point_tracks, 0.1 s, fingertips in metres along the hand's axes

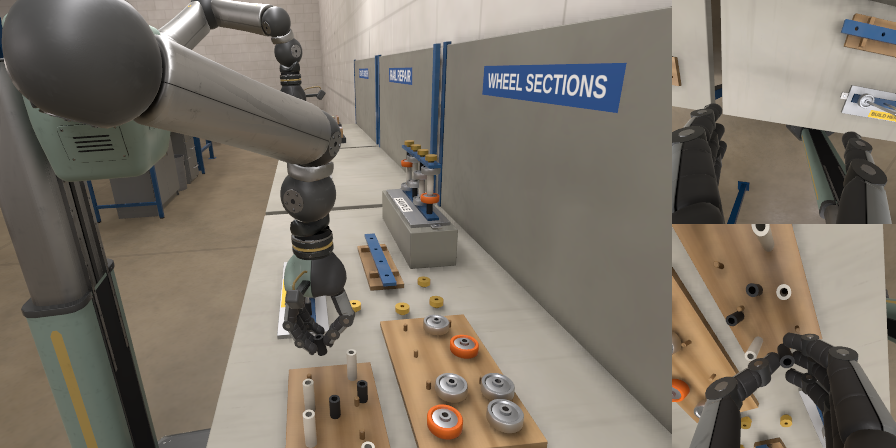R -24 177 661, 6 94 35, -98 -1 21, 11, tips 0 -12 144, 23 8 145, 0 16 147, -23 7 145. L -118 -252 1230, 5 93 35, 18 34 -92, 126, tips 0 76 145, 23 -74 147, 0 -74 147, -23 -74 147. Base. Camera 488, -5 -94 -35
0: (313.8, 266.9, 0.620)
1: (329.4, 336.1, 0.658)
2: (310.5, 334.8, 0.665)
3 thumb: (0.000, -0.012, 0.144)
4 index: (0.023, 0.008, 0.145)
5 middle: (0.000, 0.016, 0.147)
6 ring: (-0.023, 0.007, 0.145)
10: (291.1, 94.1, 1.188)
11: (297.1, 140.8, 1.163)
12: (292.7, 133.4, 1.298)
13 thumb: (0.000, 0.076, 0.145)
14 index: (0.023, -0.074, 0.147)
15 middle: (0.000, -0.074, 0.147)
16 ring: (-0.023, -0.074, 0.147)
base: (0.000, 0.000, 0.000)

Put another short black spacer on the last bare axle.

0: (315.8, 234.5, 0.650)
1: (326.9, 301.9, 0.691)
2: (314.8, 302.4, 0.692)
3 thumb: (0.000, -0.013, 0.144)
4 index: (0.023, 0.011, 0.146)
5 middle: (0.000, 0.009, 0.145)
6 ring: (-0.023, 0.010, 0.146)
10: (291.4, 94.3, 1.189)
11: (297.3, 140.8, 1.164)
12: (292.9, 133.5, 1.299)
